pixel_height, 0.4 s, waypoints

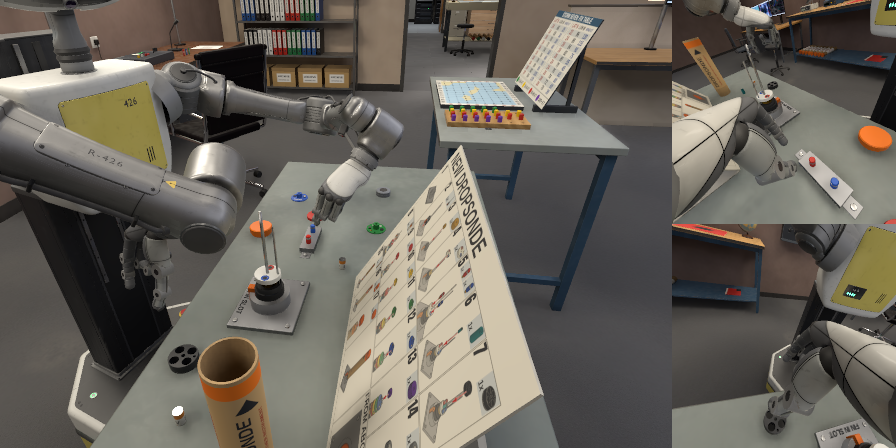R -301 402 476, -24 93 -28, -77 0 64, 40, tips 12 12 134, 17 89 136, 7 47 80, -11 44 71. L -37 466 806, -33 93 16, 50 3 87, 15, tips 15 -29 134, 16 -73 135, 7 -47 80, -11 -44 71. Base. Camera 566, -1 52 86, 100 1 0

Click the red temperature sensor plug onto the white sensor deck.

R142289164500500500501t500500500i500500500m500500500r500500499 L311229055500500501501t500501500i500501500m500500500r500500500 B500500500
